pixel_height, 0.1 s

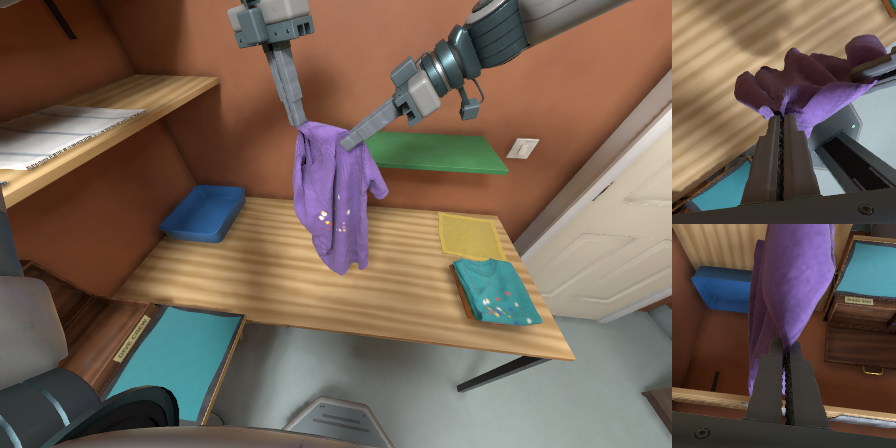R 25 205 423, -73 67 15, -20 0 -98, 4. L -76 171 454, 17 98 -3, 82 -16 -54, 2. Base. Head 9 46. Camera 777, 0 72 69, 100 0 0

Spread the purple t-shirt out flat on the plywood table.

R348140572500500500501 L296117606500500500498 B500500500
